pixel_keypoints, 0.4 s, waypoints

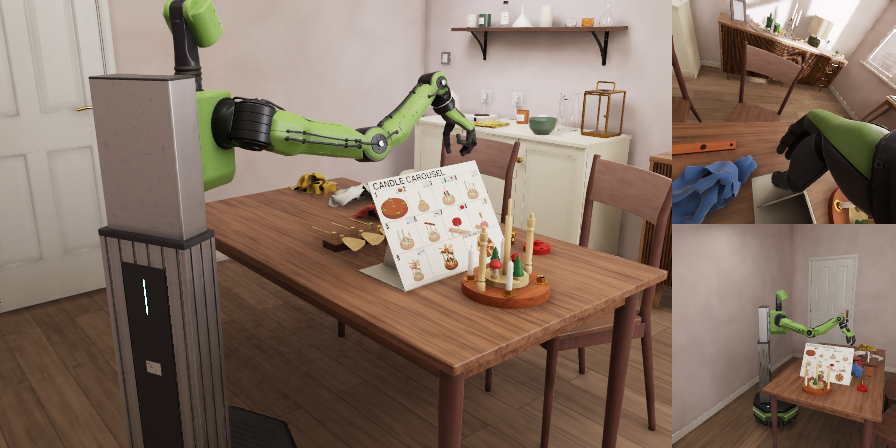R 361 -223 1954, -9 89 46, 100 7 5, 26, tips 15 26 124, 24 67 125, 6 67 126, -10 41 66. Base. Camera 672, -2 -95 -30

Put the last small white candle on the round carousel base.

R603340546592395540605394546t500500500i500499500m500500500r500500500 B500500500
